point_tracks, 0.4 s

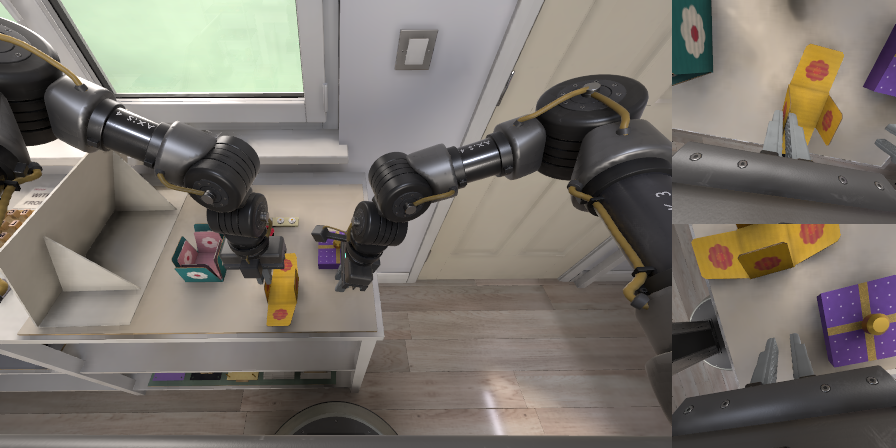R 10 128 615, -29 61 73, -1 -77 64, 18. L -154 116 600, 0 64 77, 100 -1 1, 6. Base. Head 0 50. Camera 604, 0 -64 -77
0: (359.0, 251.5, 0.527)
1: (339.9, 288.5, 0.603)
2: (339.5, 273.2, 0.627)
10: (250.8, 244.5, 0.507)
11: (269.6, 276.8, 0.600)
12: (257.5, 276.9, 0.599)
base: (0.000, 0.000, 0.000)
head: (0.002, 0.874)

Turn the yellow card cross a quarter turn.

0: (359.1, 251.5, 0.527)
1: (339.8, 288.5, 0.603)
2: (339.4, 273.2, 0.627)
10: (250.4, 244.2, 0.505)
11: (268.1, 276.5, 0.597)
12: (258.7, 276.9, 0.597)
head: (0.000, 0.874)
